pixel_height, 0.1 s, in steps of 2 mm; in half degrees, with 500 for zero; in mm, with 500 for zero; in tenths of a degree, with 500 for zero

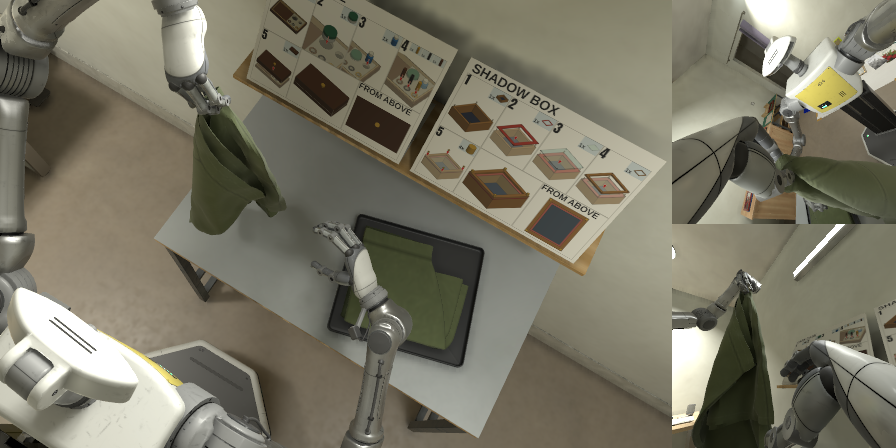R 55 1204 374, -79 35 50, 10 -73 67, 76, tips 11 5 134, 25 96 136, 6 97 135, -11 97 131. L -139 824 503, 37 93 -9, 1 9 100, 0, tips 18 -46 132, 18 -60 135, 7 -59 134, -11 -54 131. Base. Camera 2322, 7 94 34, 100 -8 0

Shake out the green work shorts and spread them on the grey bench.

R313246560495499517499t500501500i500498500m500497500r500498500 L209098750t503475487i503519492m499507497r500499500
